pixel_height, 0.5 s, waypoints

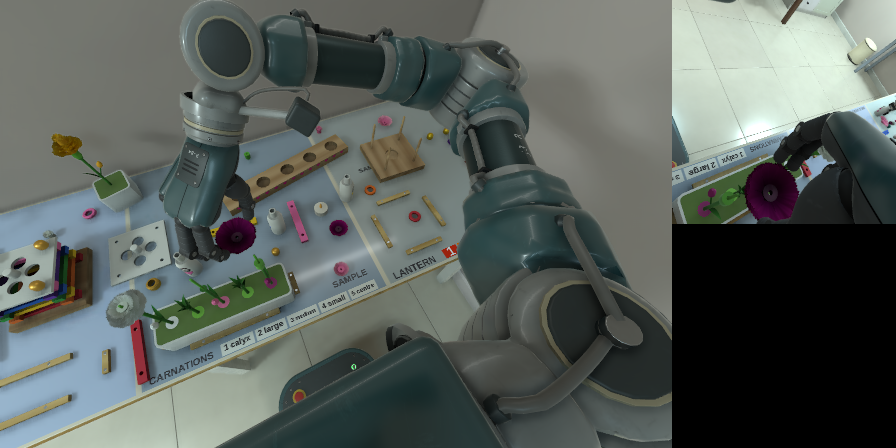R -145 341 180, 1 100 2, -49 2 -87, 51, tips 14 12 124, 24 77 126, 6 79 125, -10 42 59, -21 40 53. Base. Head -26 60. Camera 617, 0 87 49, 100 0 0

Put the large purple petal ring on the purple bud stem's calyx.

R246248233497500493485t500506499i500498500m500497499r500500500l500500500 B500500500
